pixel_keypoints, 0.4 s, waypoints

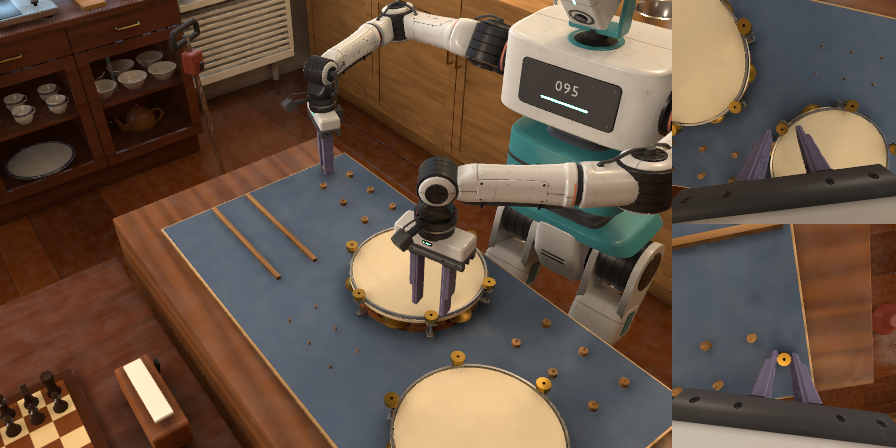R -23 -145 1669, 5 78 62, -28 -58 76, 24. L 169 137 1179, 5 78 62, -81 -34 49, 44. Base. Camera 953, -5 -78 -62

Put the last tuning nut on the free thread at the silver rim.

R487342493491410496488400492 L596537500578603500609624500 B500500500
